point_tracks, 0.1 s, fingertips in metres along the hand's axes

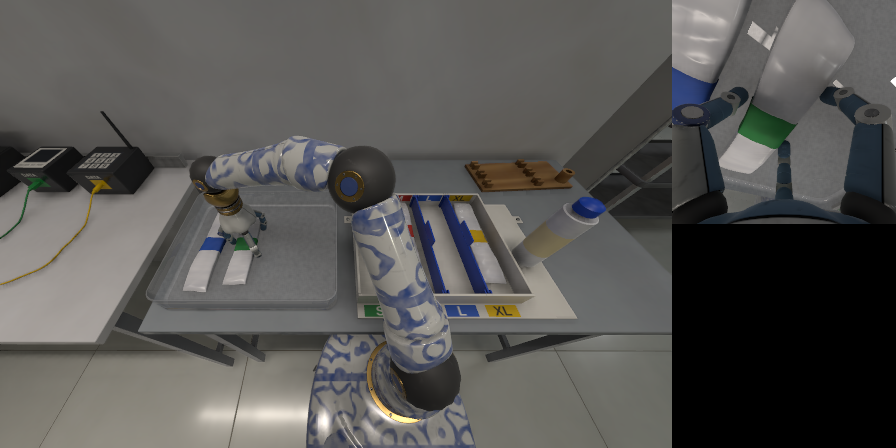R -250 47 662, 3 59 80, 100 -4 0, 89, tips 0 -53 147, 46 26 147, -45 26 147. Base. Head 0 52. Camera 568, 0 -62 -78
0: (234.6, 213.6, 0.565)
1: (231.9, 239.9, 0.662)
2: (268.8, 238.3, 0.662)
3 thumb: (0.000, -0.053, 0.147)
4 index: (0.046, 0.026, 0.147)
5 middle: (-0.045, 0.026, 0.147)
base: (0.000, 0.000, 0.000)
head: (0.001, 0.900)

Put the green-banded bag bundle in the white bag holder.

0: (234.4, 213.6, 0.564)
1: (233.4, 239.7, 0.661)
2: (266.9, 238.2, 0.661)
3 thumb: (0.000, -0.048, 0.147)
4 index: (0.041, 0.023, 0.147)
5 middle: (-0.039, 0.023, 0.147)
head: (-0.002, 0.898)
